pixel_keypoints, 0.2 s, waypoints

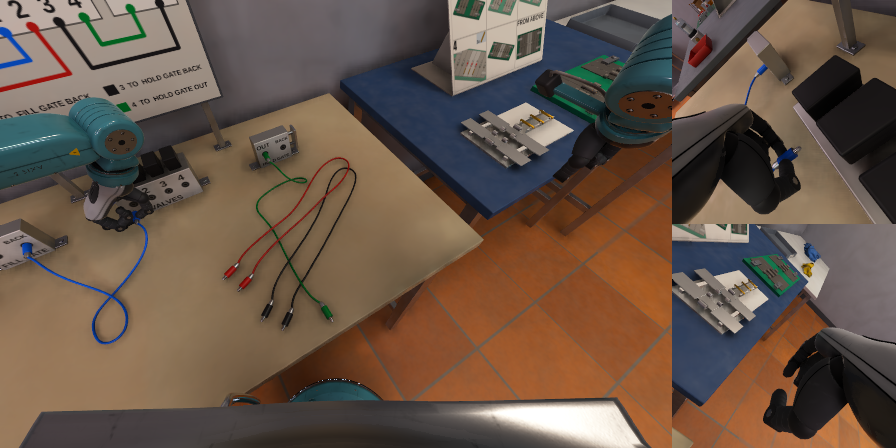R 374 -81 434, 0 56 83, 86 -43 29, 10, tips 17 29 106, 18 65 107, 6 44 74. L -403 -4 559, 12 44 89, 82 -55 16, 0, tips 18 -36 105, 19 -56 107, 7 -45 63. Base. Head -1 56. Camera 495, 0 -56 -83

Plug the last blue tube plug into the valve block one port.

R800320500724430498738417501t501500500i500500500m500500499 L252437529311481524299491523t503484491i504517488m500500500 B500499500 E501499
